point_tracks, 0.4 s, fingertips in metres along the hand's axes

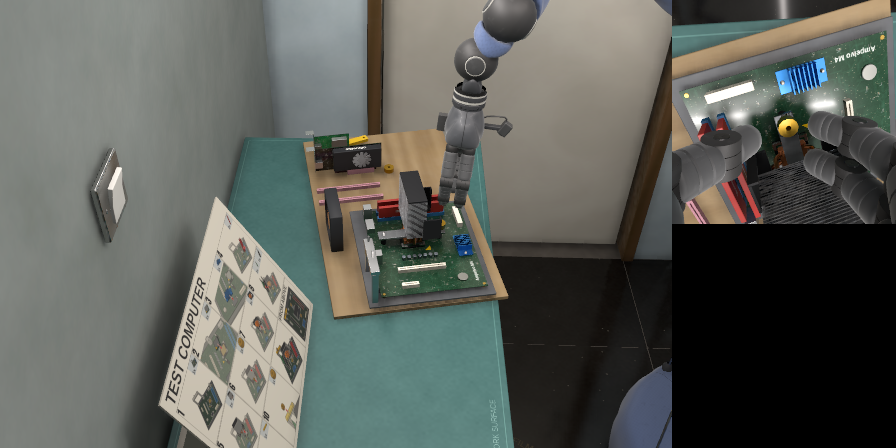R 225 -65 1572, -8 85 52, -19 50 -84, 32, tips 0 -28 176, 15 27 178, -15 26 178. Base. Camera 1939, -3 -74 -67
0: (462.2, 132.7, 1.509)
1: (453.1, 183.1, 1.594)
2: (451.1, 195.8, 1.550)
3 thumb: (0.000, -0.028, 0.176)
4 index: (0.015, 0.027, 0.178)
5 middle: (-0.015, 0.026, 0.178)
base: (0.000, 0.000, 0.000)

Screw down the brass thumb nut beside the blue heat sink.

0: (467.3, 116.8, 1.453)
1: (458.8, 156.9, 1.575)
2: (445.7, 190.3, 1.474)
3 thumb: (0.000, -0.068, 0.177)
4 index: (0.015, 0.066, 0.178)
5 middle: (-0.015, 0.067, 0.178)
